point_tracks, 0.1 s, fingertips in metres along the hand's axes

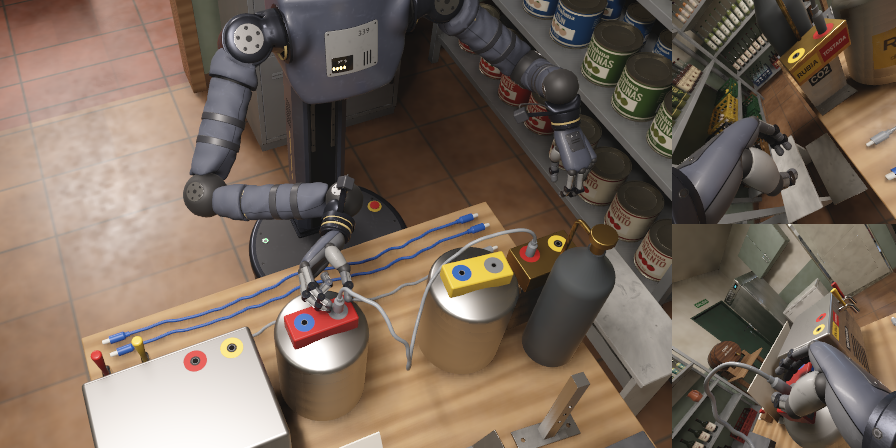R 1 132 1260, 40 79 -46, -91 31 -27, 24, tips 14 27 124, 25 66 126, 6 66 125, -10 42 57, -22 41 52. L 495 -87 1584, 1 60 80, -39 -74 55, 28, tips 15 -25 124, 24 -68 125, 6 -68 126, -10 -40 66, -22 -39 59. Base. Camera 2165, 1 -60 -80
0: (309.0, 243.1, 1.314)
1: (347.0, 293.9, 1.266)
2: (324.0, 302.4, 1.254)
3 thumb: (0.014, 0.027, 0.124)
4 index: (0.025, 0.066, 0.126)
5 middle: (0.006, 0.066, 0.125)
6 ring: (-0.010, 0.042, 0.057)
7 little: (-0.022, 0.041, 0.052)
10: (572.9, 146.4, 1.488)
11: (553.2, 175.8, 1.598)
12: (565.4, 191.1, 1.571)
13 thumb: (0.015, -0.025, 0.124)
14 index: (0.024, -0.068, 0.125)
15 middle: (0.006, -0.068, 0.126)
16 ring: (-0.010, -0.040, 0.066)
17 little: (-0.022, -0.039, 0.059)
base: (0.000, 0.000, 0.000)

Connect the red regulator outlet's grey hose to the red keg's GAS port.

0: (310.1, 236.9, 1.293)
1: (347.5, 292.2, 1.260)
2: (324.8, 300.7, 1.249)
4 index: (0.024, 0.066, 0.126)
6 ring: (-0.010, 0.041, 0.063)
7 little: (-0.021, 0.040, 0.057)
10: (573.0, 146.5, 1.488)
11: (553.1, 175.9, 1.598)
12: (565.4, 191.3, 1.571)
13 thumb: (0.015, -0.026, 0.124)
14 index: (0.024, -0.069, 0.126)
16 ring: (-0.010, -0.040, 0.067)
17 little: (-0.021, -0.040, 0.059)
